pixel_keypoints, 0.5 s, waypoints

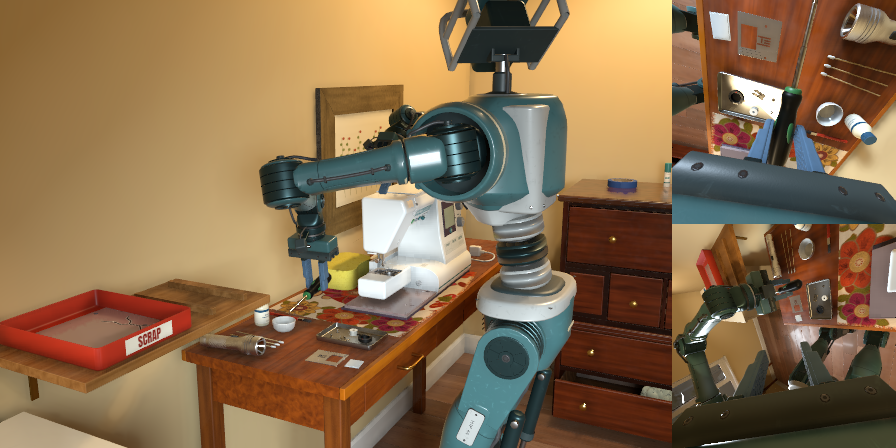R 110 -102 1699, -32 83 -45, 35 55 76, 45. L -46 143 1634, 9 94 34, -89 -8 45, 29. Base. Camera 1382, -2 -98 -21

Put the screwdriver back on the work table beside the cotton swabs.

R556381500539425500547449500 L470553518467624504475625512 B500500500
